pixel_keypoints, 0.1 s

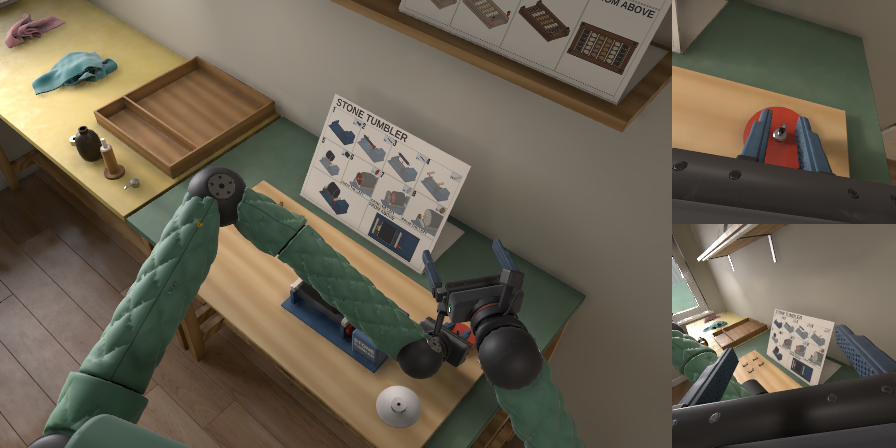R 209 49 1038, -18 -68 71, 98 -15 11, 110. L 275 238 1407, 53 -10 84, 77 47 -43, 28. Base. Camera 1248, 0 -67 -74

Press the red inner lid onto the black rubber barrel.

R650626500 L600680503630668502612651502
